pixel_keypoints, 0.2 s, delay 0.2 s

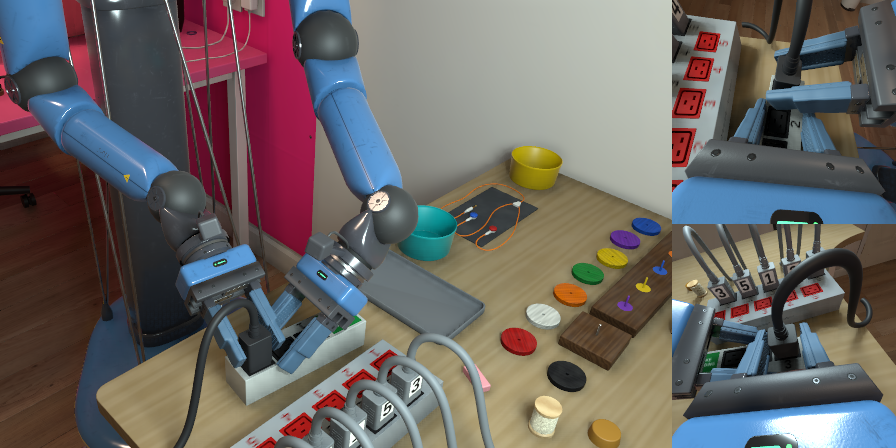R -97 148 794, 50 81 -31, -79 29 -53, 44. L -76 157 833, -65 76 -7, -61 -46 64, 50. Camera 639, 5 -83 -55

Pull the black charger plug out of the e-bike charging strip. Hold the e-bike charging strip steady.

R376554497 L501575500427664496454704504
